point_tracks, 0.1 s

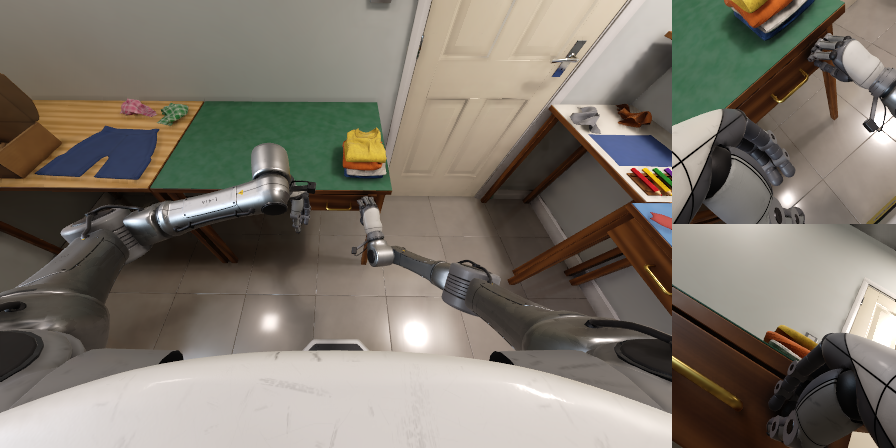R 104 -79 926, -15 -51 84, -7 -85 -53, 5, tips 17 40 134, 25 62 135, 7 61 135, -11 63 131. L -104 0 667, 0 86 52, -16 51 -85, 31, tips 15 -27 134, 25 -74 135, 7 -74 135, -11 -74 132. Base. Head 0 56. Camera 1458, 0 -56 -83
0: (368.3, 218.2, 0.824)
1: (360.3, 206.5, 0.932)
2: (360.2, 201.1, 0.919)
3: (0.017, 0.040, 0.134)
4: (0.025, 0.062, 0.135)
5: (0.007, 0.061, 0.135)
6: (-0.011, 0.063, 0.131)
10: (296.6, 185.1, 0.605)
11: (297.5, 227.6, 0.646)
12: (302.6, 219.0, 0.689)
13: (0.015, -0.027, 0.134)
14: (0.025, -0.074, 0.135)
15: (0.007, -0.074, 0.135)
16: (-0.011, -0.074, 0.132)
base: (0.000, 0.000, 0.000)
head: (0.002, 0.978)

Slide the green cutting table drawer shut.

0: (368.0, 217.2, 0.827)
1: (360.3, 205.7, 0.935)
2: (360.3, 200.3, 0.922)
5: (0.007, 0.062, 0.135)
6: (-0.011, 0.064, 0.132)
14: (0.025, -0.075, 0.135)
15: (0.006, -0.075, 0.135)
